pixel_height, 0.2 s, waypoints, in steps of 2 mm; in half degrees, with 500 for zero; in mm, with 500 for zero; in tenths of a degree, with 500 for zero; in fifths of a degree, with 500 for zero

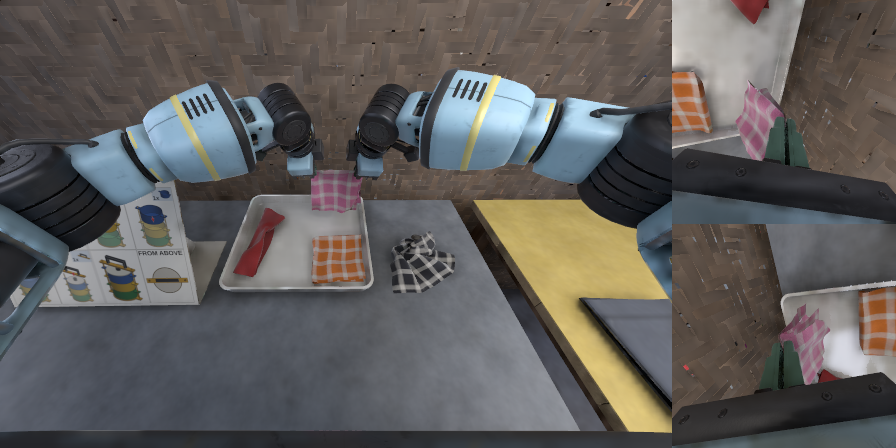R 57 315 495, -12 84 53, 0 54 -84, 3. L -61 313 497, 12 83 54, 0 -54 84, 2. Base. Head 0 46. Camera 1307, 0 72 70, 100 0 0

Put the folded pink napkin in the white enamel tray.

R357166494508501499497 L312165495508499501498
